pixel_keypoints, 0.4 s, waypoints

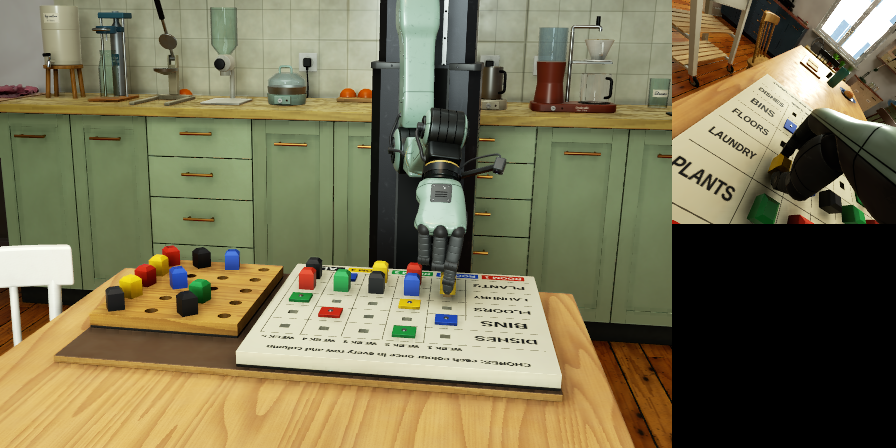R 184 91 1272, 0 97 25, -18 25 -95, 10, tips 19 36 148, 21 74 150, 9 54 76, -13 51 67. Camera 463, 1 -97 -25

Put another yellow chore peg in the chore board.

R613482501610584499609590503t500499500i500499500m500499501r500500500
